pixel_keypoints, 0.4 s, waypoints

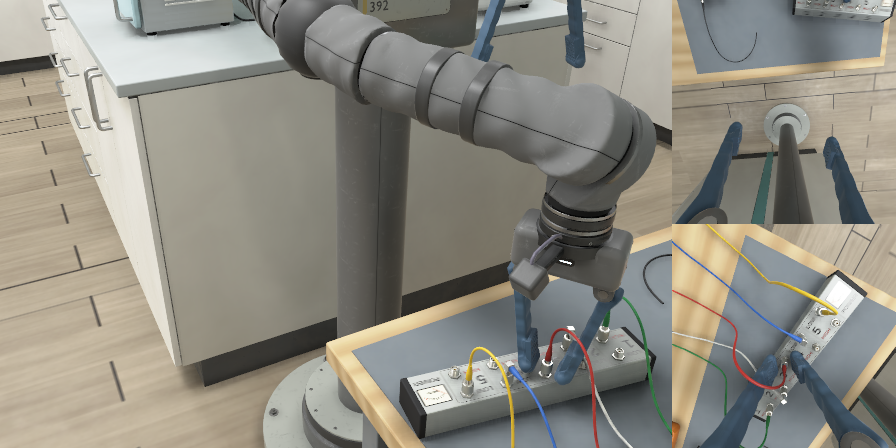R 221 142 709, 1 86 52, -87 -25 43, 20. L 253 -216 901, 1 86 52, -98 11 -17, 124. Camera 546, -1 -86 -52

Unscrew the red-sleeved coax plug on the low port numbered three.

R728561501719707507699697494 L702127500
